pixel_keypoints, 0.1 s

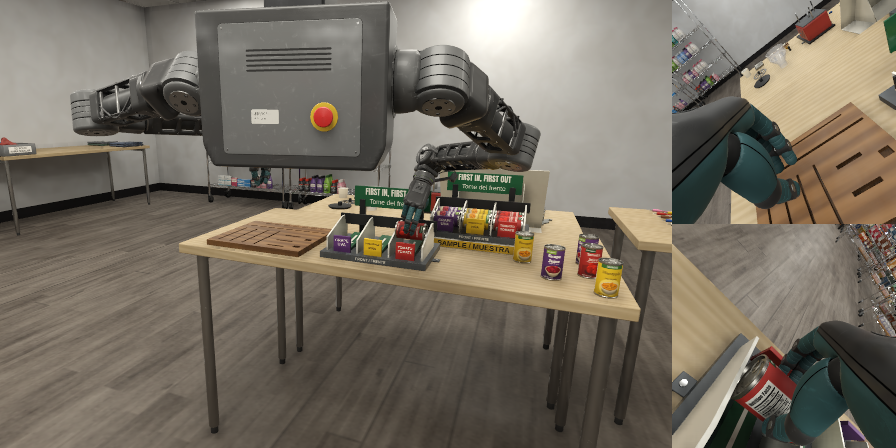R 230 10 1345, -20 91 38, -38 28 -88, 45, tips 16 17 124, 23 78 125, 6 77 125, -10 43 56. L -245 -140 1446, 5 94 32, -40 32 -86, 16, tips 15 -31 125, 24 -62 126, 6 -62 126, -10 -40 66. Base. Camera 431, 0 -97 -24

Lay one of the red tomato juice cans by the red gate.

R585459504576510499572517508t505547481i498475494m499477492r500500500 L420379500t500500500m500500500r500500500
